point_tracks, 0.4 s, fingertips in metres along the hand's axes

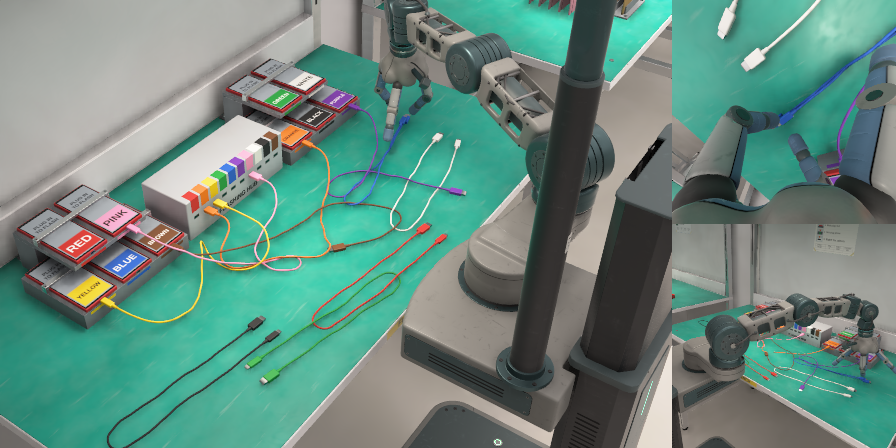R 155 -270 2105, 6 67 74, -94 -21 26, 24, tips 0 -22 157, 124 0 138, 0 22 157, -124 0 138. Base. Camera 1201, 0 -77 -64
0: (402.4, 63.4, 2.016)
1: (411.9, 106.9, 2.099)
2: (393.3, 103.5, 2.111)
3 thumb: (0.000, -0.022, 0.157)
4 index: (0.124, 0.000, 0.138)
5 middle: (0.000, 0.022, 0.157)
6 ring: (-0.124, 0.000, 0.138)
base: (0.000, 0.000, 0.000)

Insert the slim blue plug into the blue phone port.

0: (400.4, 79.4, 2.026)
1: (409.7, 122.2, 2.109)
2: (391.0, 118.8, 2.120)
3 thumb: (0.000, -0.022, 0.158)
4 index: (0.124, 0.000, 0.139)
